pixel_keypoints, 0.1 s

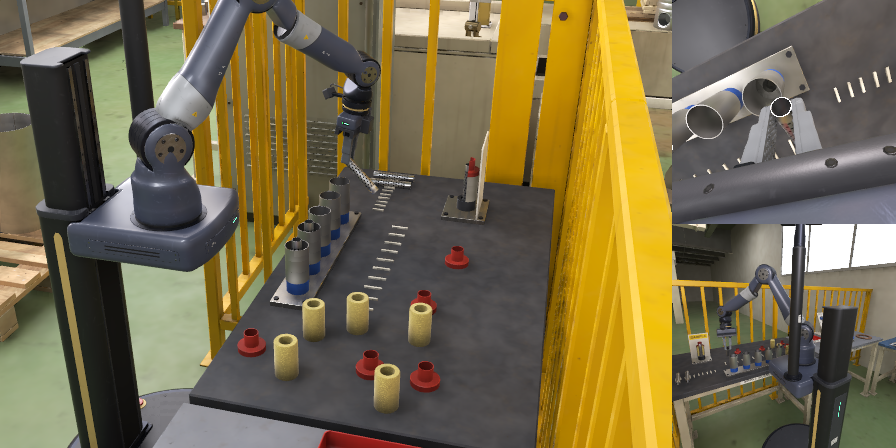R 29 -164 1945, -13 86 50, 39 -42 82, 18. Base. Camera 908, 0 -89 -45

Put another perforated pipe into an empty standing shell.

R521326473505394480508390473 B500500500
